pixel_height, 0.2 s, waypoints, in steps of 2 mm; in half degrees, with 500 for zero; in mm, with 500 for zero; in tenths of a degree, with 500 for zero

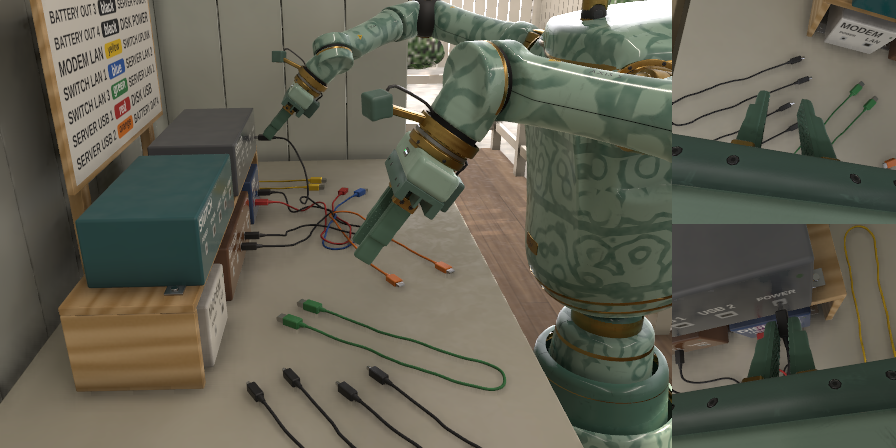R -146 330 1301, -66 75 -1, 0 1 100, 11. L 28 282 619, -57 82 -1, -1 1 100, 30. Base. Camera 1324, -1 39 92, 100 2 0

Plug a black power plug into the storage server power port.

R269131497500499500489 L365242521500500499500 B500500500
